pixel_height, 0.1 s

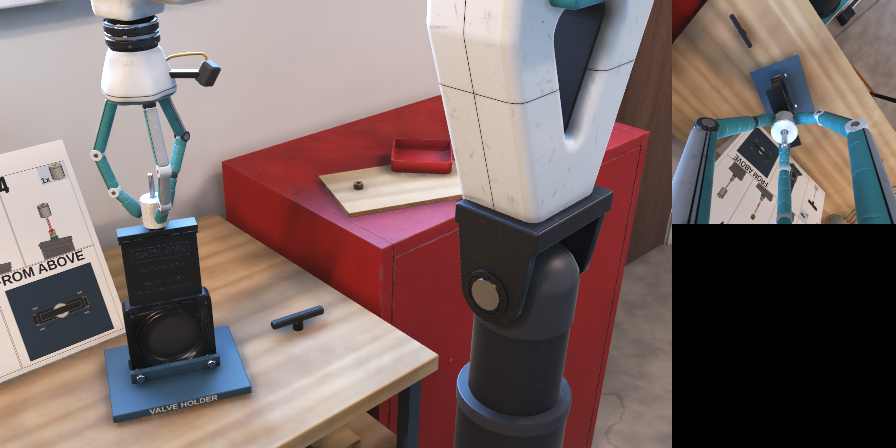R -227 433 876, 0 100 0, -51 0 -86, 26, tips 0 -19 199, 17 10 199, -17 10 199. Camera 691, 0 46 89, 100 1 0

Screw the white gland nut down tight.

R154207258500570500485t500511496i485491494m515489494
